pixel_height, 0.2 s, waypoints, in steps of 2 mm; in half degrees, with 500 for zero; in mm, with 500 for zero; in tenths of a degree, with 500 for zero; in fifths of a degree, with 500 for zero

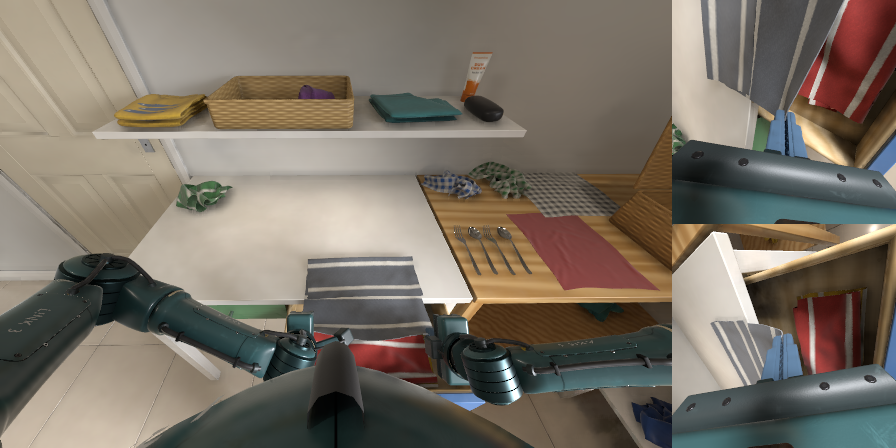R 217 551 225, 0 81 58, 1 58 -81, 2. L -68 553 233, -1 81 58, 1 58 -81, 2. Base. Head 0 43. Camera 1404, 0 68 73, 100 0 0

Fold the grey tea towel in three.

R435342430486500500498 L304337429486500500498 B500500500 E501499
